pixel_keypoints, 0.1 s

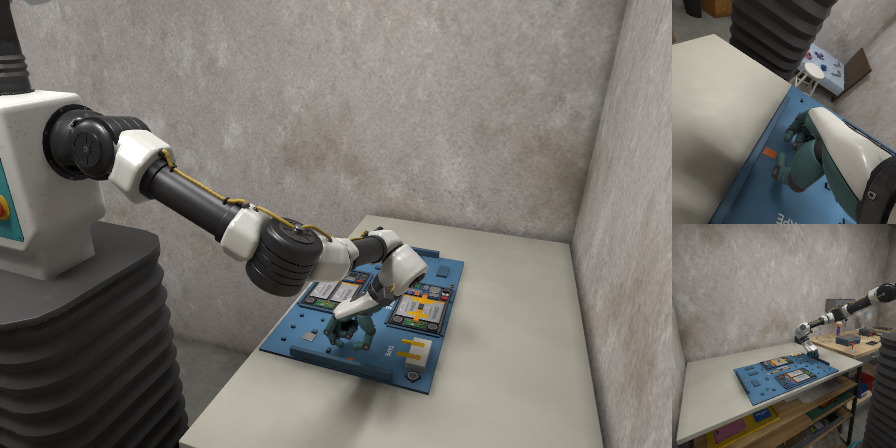R 27 269 1004, -5 97 24, -95 -11 27, 9, tips 18 30 106, 18 64 108, 6 43 74, -10 40 66, -21 39 60. Base. Camera 682, 0 -91 -40

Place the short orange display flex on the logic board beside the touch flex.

R519621487523702484507697486t500500500i500500500m500500500r500500500l500500500 B500500500
